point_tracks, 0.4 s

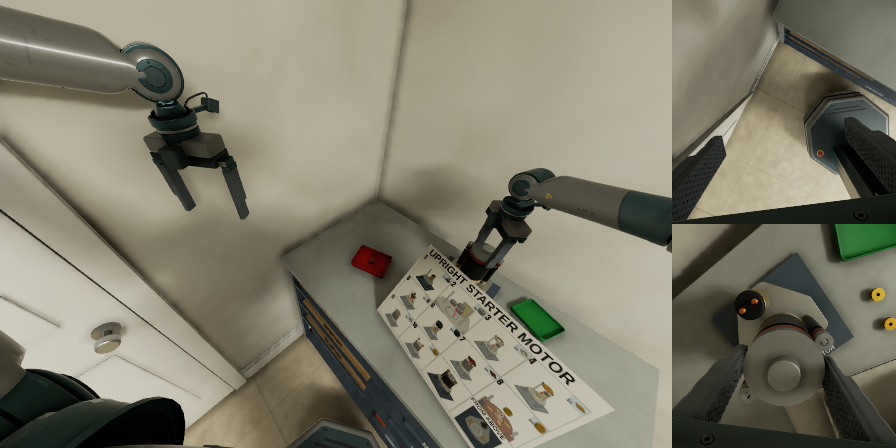R 477 94 721, 0 74 68, -8 68 -73, 78. L -274 -36 510, 0 74 68, 98 14 -16, 128. Base. Camera 1609, 0 -73 -68
0: (502.0, 225.0, 0.640)
1: (477.4, 241.1, 0.757)
2: (489.8, 264.5, 0.685)
10: (191.8, 158.0, 0.429)
11: (244.4, 211.6, 0.498)
12: (186.4, 203.0, 0.522)
base: (0.000, 0.000, 0.000)

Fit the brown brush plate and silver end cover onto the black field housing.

0: (500.5, 226.6, 0.644)
1: (476.8, 243.4, 0.758)
2: (487.8, 264.4, 0.694)
10: (191.8, 158.1, 0.429)
11: (244.4, 211.6, 0.498)
12: (186.4, 203.0, 0.522)
